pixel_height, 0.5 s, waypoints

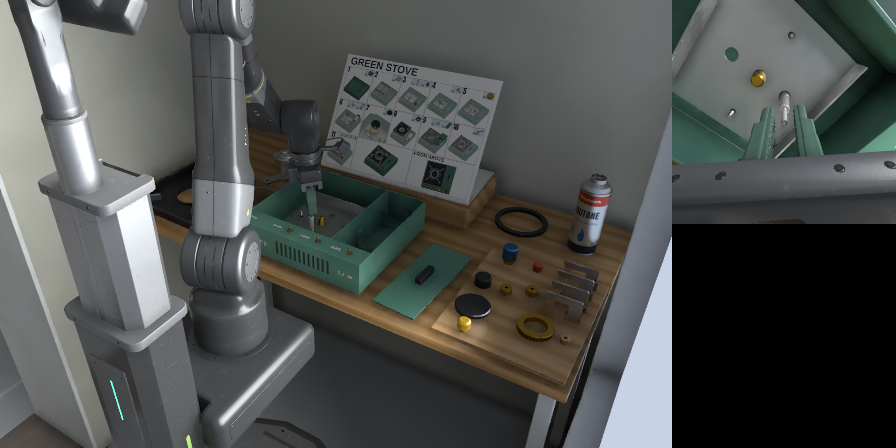R -65 742 1212, 6 100 1, 20 0 -98, 18. Base. Camera 829, -1 55 84, 100 1 0

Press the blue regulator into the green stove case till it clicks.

R347191137499501500534 B500500500
